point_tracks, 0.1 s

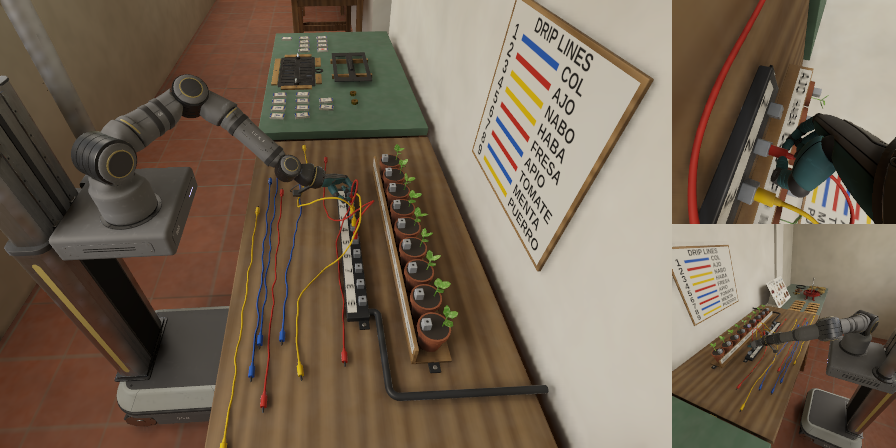R 50 -73 1137, 65 75 7, 64 -60 49, 2, tips 12 30 89, 15 53 91, 5 37 53. Base. Camera 1613, 0 -71 -70
0: (325.5, 168.1, 1.129)
1: (349.5, 200.8, 1.132)
2: (354.0, 196.7, 1.142)
3: (0.012, 0.030, 0.089)
4: (0.015, 0.053, 0.091)
5: (0.005, 0.037, 0.053)
base: (0.000, 0.000, 0.000)

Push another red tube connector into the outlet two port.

0: (321.2, 162.4, 1.125)
1: (345.0, 195.5, 1.127)
2: (350.1, 190.9, 1.139)
3: (0.012, 0.029, 0.089)
4: (0.014, 0.054, 0.091)
